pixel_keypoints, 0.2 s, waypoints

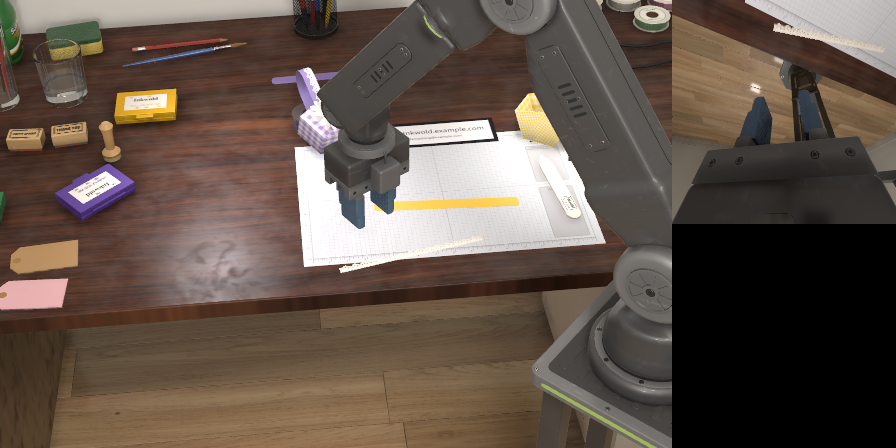R 41 -22 1443, 3 75 66, 81 -41 43, 36. Camera 1838, -4 -75 -66

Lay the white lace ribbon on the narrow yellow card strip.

R564356524552474525576456520
